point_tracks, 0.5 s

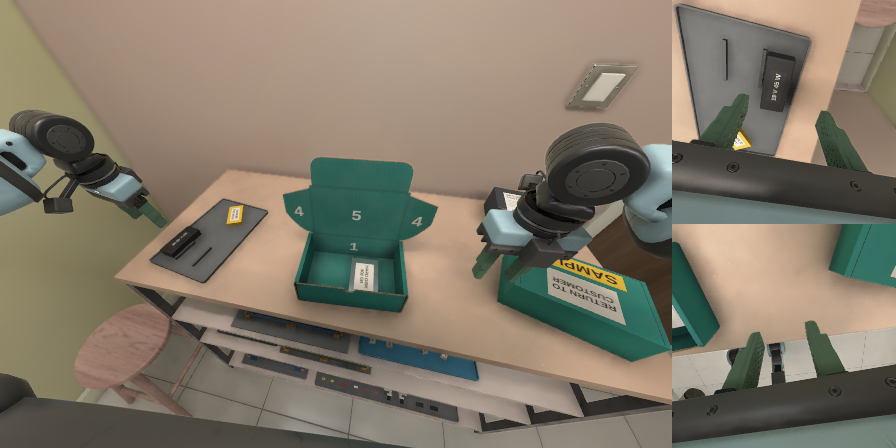R 277 84 390, 1 71 70, 99 9 -10, 44. L -443 -15 525, 5 61 79, -93 -25 25, 71. Base. Head 6 44. Camera 480, 0 -72 -70
0: (537.5, 221.6, 0.306)
1: (475.0, 269.3, 0.393)
2: (514.2, 273.3, 0.386)
10: (101.3, 177.0, 0.430)
11: (132.3, 211.7, 0.536)
12: (160.5, 221.3, 0.514)
base: (0.000, 0.000, 0.000)
head: (0.100, 0.774)

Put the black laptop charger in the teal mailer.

0: (537.4, 221.7, 0.306)
1: (475.0, 269.3, 0.393)
2: (514.1, 273.3, 0.387)
10: (138.4, 197.7, 0.492)
11: (161.4, 226.1, 0.596)
12: (184.2, 233.4, 0.577)
head: (0.100, 0.772)
